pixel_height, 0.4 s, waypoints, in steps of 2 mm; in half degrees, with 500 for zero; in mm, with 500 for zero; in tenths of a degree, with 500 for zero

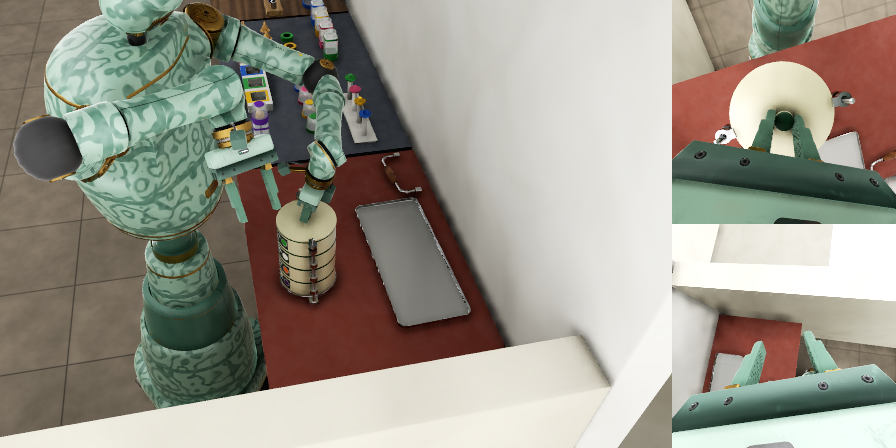R -124 781 807, 29 82 -48, -86 0 -52, 54. L -55 1107 1131, -23 97 8, 31 0 95, 25. Base. Camera 2134, 1 71 70, 100 -2 0

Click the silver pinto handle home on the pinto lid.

L306211516500500500520 B500500500
